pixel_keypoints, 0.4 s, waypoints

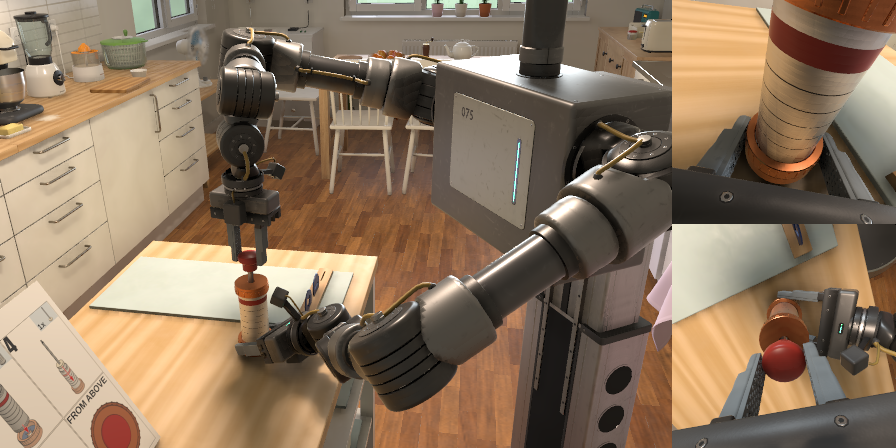R -152 55 1122, 2 91 41, 93 14 -35, 38. L -148 215 1193, -71 18 69, 61 -34 72, 65. Base. Camera 696, -2 -91 -41

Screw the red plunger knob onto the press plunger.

R408452500405539509421555492 L463665499434656497406683503 B500500500
